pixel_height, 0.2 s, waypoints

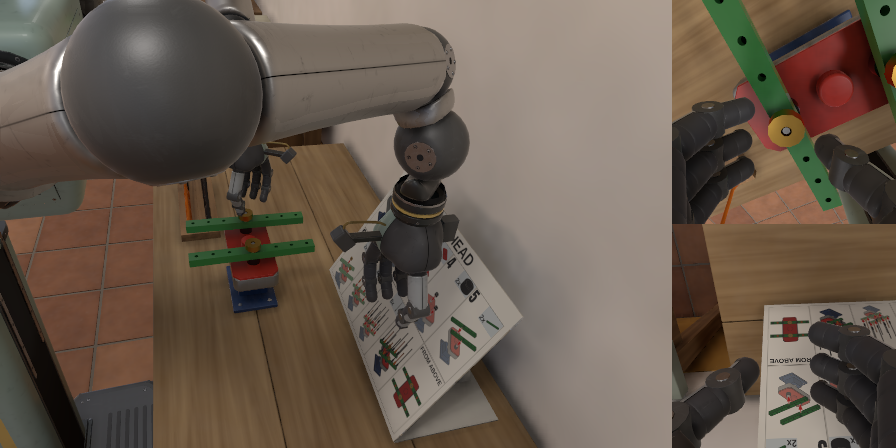R 114 459 460, -1 100 1, -30 -1 95, 34, tips 0 -26 145, 23 25 147, 0 26 147, -23 25 147. L -136 554 820, -1 100 0, -28 0 -96, 42, tips 0 30 145, 23 -28 146, 0 -29 146, -23 -27 146. Base. Camera 746, 4 59 81, 100 -8 0

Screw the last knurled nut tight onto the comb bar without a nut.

R395301288500500500501t500500500i500501500m500500500r500499500 L258191210500480500499t500500500i500500500m500501501r500500500 B500500500
